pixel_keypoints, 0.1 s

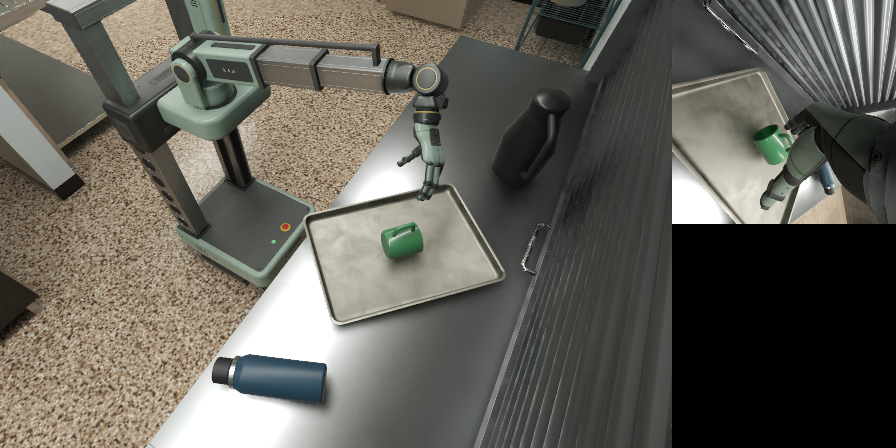R 195 -114 954, -41 64 65, 45 76 -47, 96, tips 15 -12 123, 21 106 124, 4 106 125, -13 107 122. Camera 886, -1 -57 -82

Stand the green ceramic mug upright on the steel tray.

R623416491579441490599493482
